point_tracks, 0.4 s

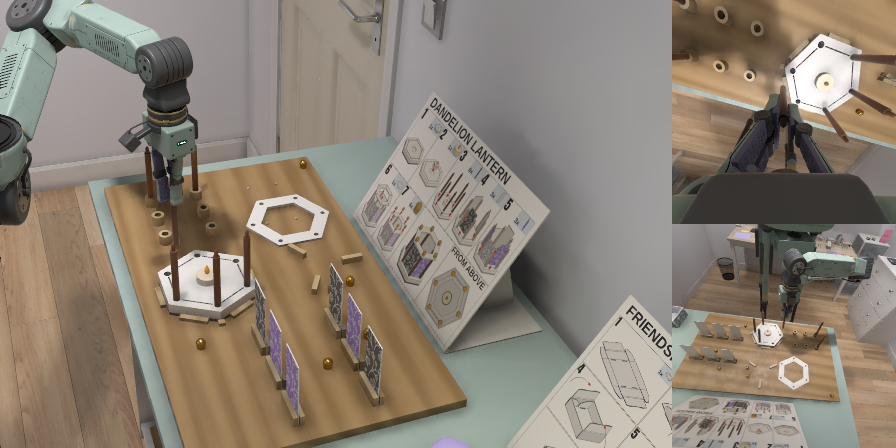R -281 -54 1557, -5 81 58, 62 48 -62, 9. Base. Camera 1054, 5 -81 -58
0: (167.8, 131.1, 1.486)
1: (167.7, 187.9, 1.565)
2: (176.3, 195.6, 1.548)
base: (0.000, 0.000, 0.000)

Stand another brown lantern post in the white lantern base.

0: (157.9, 153.6, 1.453)
1: (158.5, 211.1, 1.530)
2: (166.4, 218.5, 1.514)
